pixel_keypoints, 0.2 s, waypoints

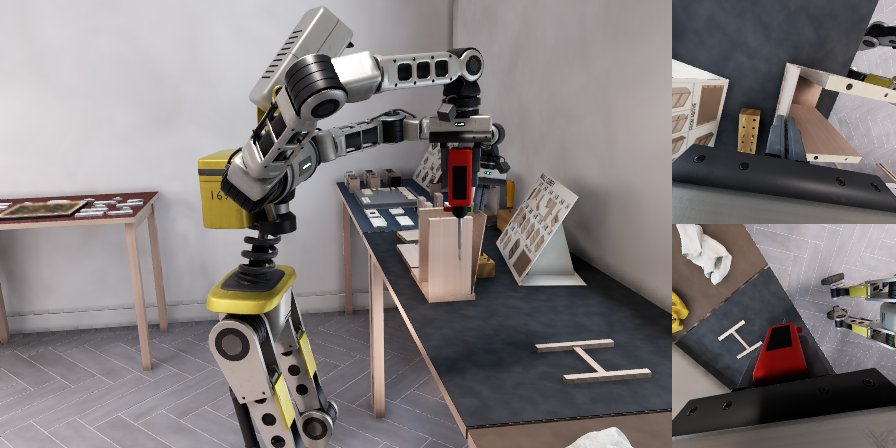R 234 -83 1122, 4 97 25, -96 -3 26, 42. L 397 -42 1659, -11 96 25, -99 -9 -10, 2. Base. Camera 1432, -3 -97 -25

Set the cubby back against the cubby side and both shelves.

R623336500636432501609432499 L642413499634477500639477499 B500500500
